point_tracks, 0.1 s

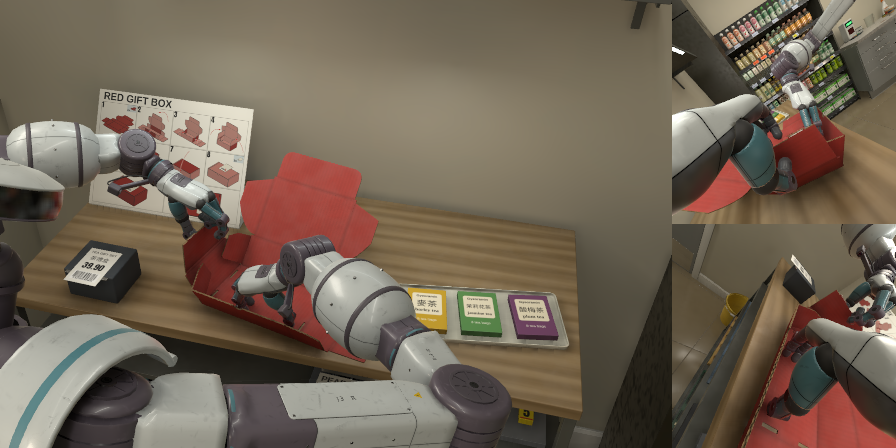R -147 190 1493, 8 65 76, -90 -29 34, 85, tips 22 5 153, 30 111 155, 6 110 155. L -275 34 1541, 36 85 38, -82 10 56, 23, tips 24 -28 133, 25 -88 136, 9 -55 94. Base. Camera 1057, 2 -81 -59
0: (256.9, 279.1, 1.402)
1: (287.5, 320.3, 1.475)
2: (244.9, 303.8, 1.511)
3: (0.022, 0.005, 0.153)
4: (0.030, 0.111, 0.155)
5: (0.006, 0.110, 0.155)
10: (186.5, 190.8, 1.495)
11: (203.3, 239.1, 1.553)
12: (217.3, 237.5, 1.529)
13: (0.024, -0.028, 0.133)
14: (0.025, -0.088, 0.136)
15: (0.009, -0.055, 0.094)
base: (0.000, 0.000, 0.000)

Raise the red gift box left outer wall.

0: (256.9, 284.8, 1.414)
1: (284.9, 324.5, 1.488)
2: (248.6, 311.2, 1.519)
3: (0.023, 0.013, 0.154)
4: (0.032, 0.110, 0.155)
5: (0.006, 0.111, 0.154)
10: (198.0, 191.6, 1.485)
11: (217.1, 240.4, 1.539)
12: (230.7, 237.9, 1.515)
13: (0.023, -0.029, 0.133)
14: (0.025, -0.087, 0.136)
15: (0.009, -0.054, 0.093)
